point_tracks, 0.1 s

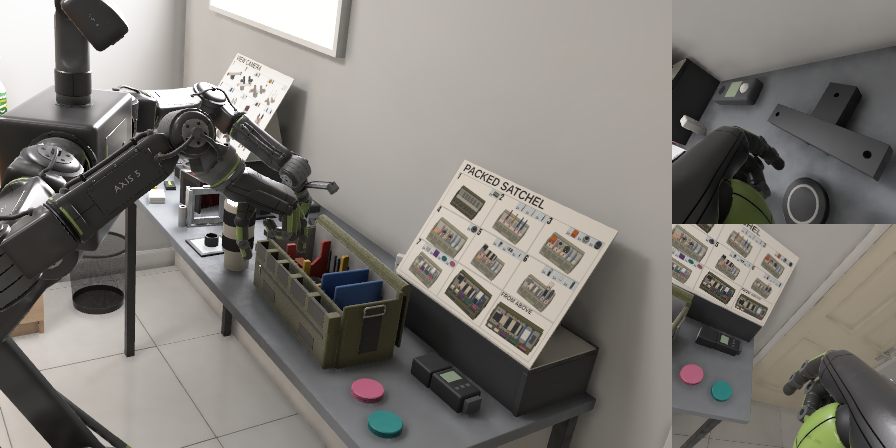R -93 36 1059, 5 91 42, 98 -13 17, 45, tips 15 6 124, 15 87 125, 6 44 74, -10 40 66, -21 39 60. L -104 12 1968, -17 91 37, -19 34 -92, 47, tips 15 -5 124, 15 -89 125, 6 -44 74, -10 -40 66, -21 -39 59. Base. Camera 814, 12 -92 -38
0: (266.3, 172.1, 1.009)
1: (252.1, 249.6, 1.054)
2: (294.6, 243.8, 1.065)
3: (0.015, 0.006, 0.124)
4: (0.015, 0.087, 0.125)
5: (0.006, 0.044, 0.074)
6: (-0.010, 0.040, 0.066)
7: (-0.021, 0.039, 0.060)
10: (304.6, 187.3, 1.924)
11: (295.1, 231.4, 1.937)
12: (300.7, 223.2, 1.999)
13: (0.015, -0.005, 0.124)
14: (0.015, -0.089, 0.125)
15: (0.006, -0.044, 0.074)
16: (-0.010, -0.040, 0.066)
17: (-0.021, -0.039, 0.059)
base: (0.000, 0.000, 0.000)

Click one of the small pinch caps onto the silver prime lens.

0: (266.4, 172.1, 1.009)
1: (252.0, 249.6, 1.054)
2: (294.8, 243.8, 1.065)
3: (0.015, 0.005, 0.124)
6: (-0.010, 0.040, 0.065)
7: (-0.022, 0.039, 0.060)
10: (302.7, 195.0, 1.933)
11: (293.0, 238.7, 1.947)
12: (298.8, 230.1, 2.009)
13: (0.015, -0.004, 0.124)
14: (0.015, -0.090, 0.125)
15: (0.006, -0.043, 0.073)
16: (-0.010, -0.040, 0.065)
